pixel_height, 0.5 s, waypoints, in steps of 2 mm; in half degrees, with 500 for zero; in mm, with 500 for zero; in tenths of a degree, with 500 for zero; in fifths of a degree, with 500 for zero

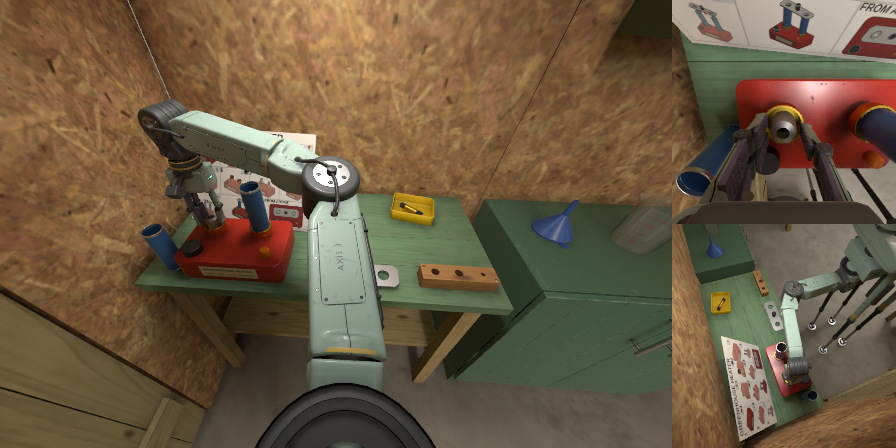R -334 419 487, 0 100 0, 100 0 -8, 41. Base. Head 5 43. Camera 1353, 0 68 74, 100 0 0

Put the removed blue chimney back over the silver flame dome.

R177208489500500500525
